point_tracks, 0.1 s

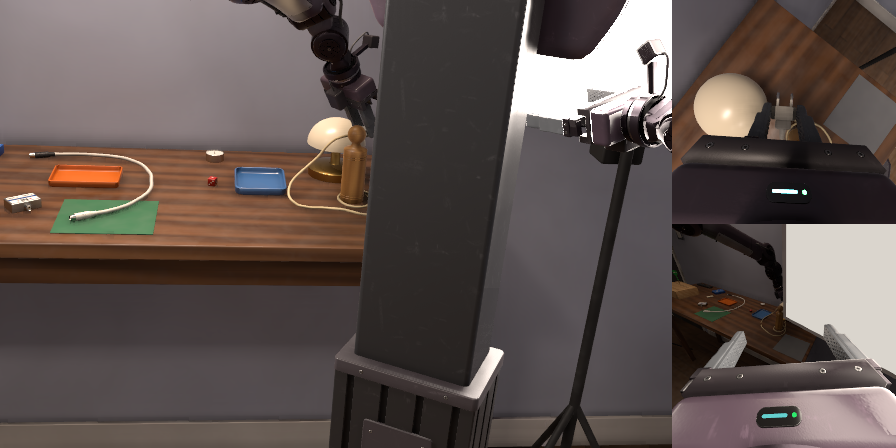R 319 -162 1234, -54 -22 82, 82 -34 45, 110. L 57 -189 1739, 32 71 63, 63 34 -70, 34. Base. Camera 635, 7 -92 -39
0: (635.2, 116.6, 1.136)
1: (531.0, 119.9, 1.205)
2: (597.3, 93.6, 1.264)
10: (344.5, 76.7, 1.663)
11: (373.0, 130.0, 1.720)
12: (355.1, 122.7, 1.758)
base: (0.000, 0.000, 0.000)

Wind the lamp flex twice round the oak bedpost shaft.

0: (635.6, 116.8, 1.136)
1: (531.4, 120.0, 1.205)
2: (597.6, 93.7, 1.264)
10: (366.0, 78.5, 1.677)
11: (392.2, 130.5, 1.736)
12: (380.3, 125.1, 1.765)
